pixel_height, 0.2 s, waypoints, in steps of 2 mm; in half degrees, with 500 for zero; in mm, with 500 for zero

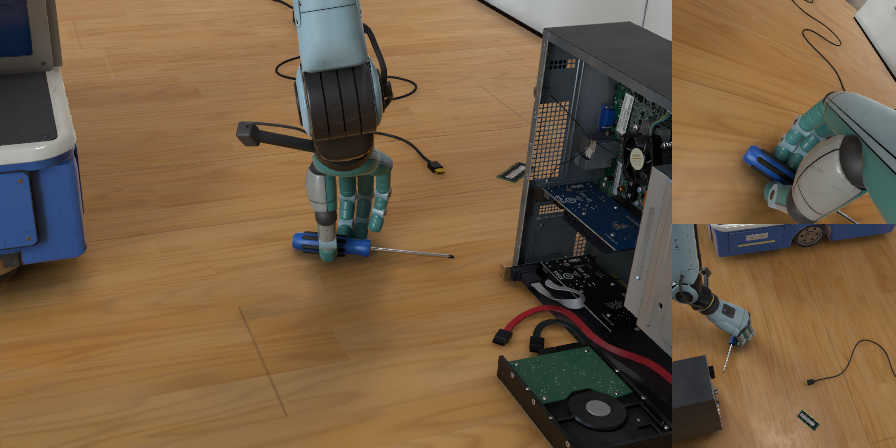R 9 555 990, 0 100 0, 12 0 99, 23, tips 18 36 147, 25 77 149, 4 77 149, -14 78 145, -33 80 130. Camera 573, 1 47 88, 100 -3 0

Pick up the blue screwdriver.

R330239009500500500487t500504500i500498500m501498500r500496500l500497500
